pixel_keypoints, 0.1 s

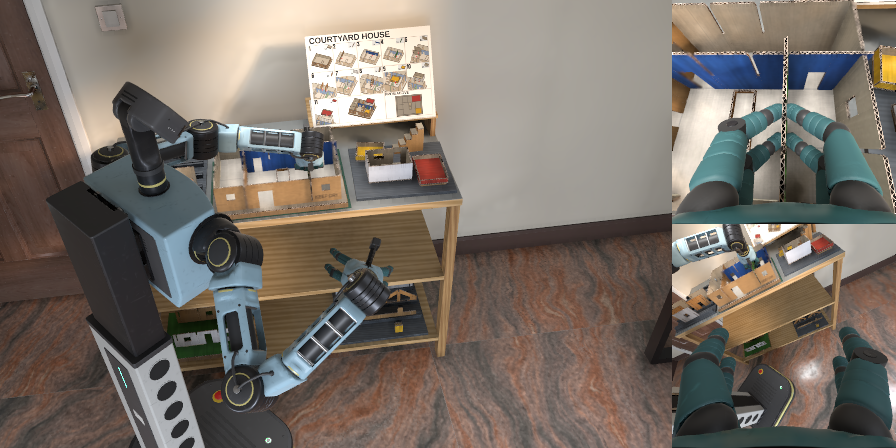R 52 99 1474, -3 -14 99, 95 30 7, 112, tips 19 -66 131, 19 66 131, -19 66 131, -19 -66 131. L -90 -194 2084, -10 13 99, 99 -9 11, 0, tips 19 7 130, 19 -6 131, -19 -5 131, -19 8 130. Base. Camera 1307, -4 -76 -65

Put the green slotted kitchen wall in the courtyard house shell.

R526583500i500500500m500500500 L473396502t500475485i500539466m500538468r500467477 B500500500
